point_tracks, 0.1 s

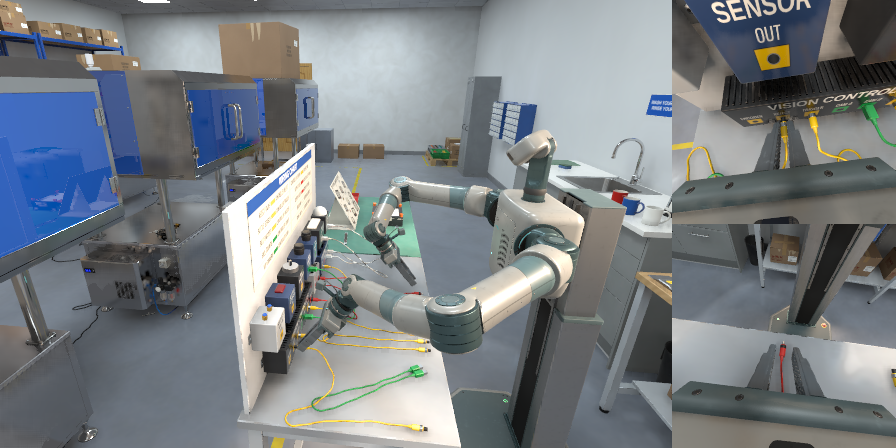R 309 228 1484, 61 76 20, -13 35 -93, 30. L -100 367 1112, -61 71 35, 12 -35 93, 12. Base. Camera 1623, 0 -94 -35
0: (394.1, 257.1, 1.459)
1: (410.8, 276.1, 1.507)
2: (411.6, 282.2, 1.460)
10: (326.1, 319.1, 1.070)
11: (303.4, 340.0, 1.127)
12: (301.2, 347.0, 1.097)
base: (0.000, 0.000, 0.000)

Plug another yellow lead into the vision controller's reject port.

0: (394.1, 257.1, 1.459)
1: (410.9, 276.1, 1.506)
2: (411.6, 282.2, 1.460)
10: (322.8, 318.8, 1.071)
11: (299.5, 340.9, 1.122)
12: (298.1, 345.2, 1.103)
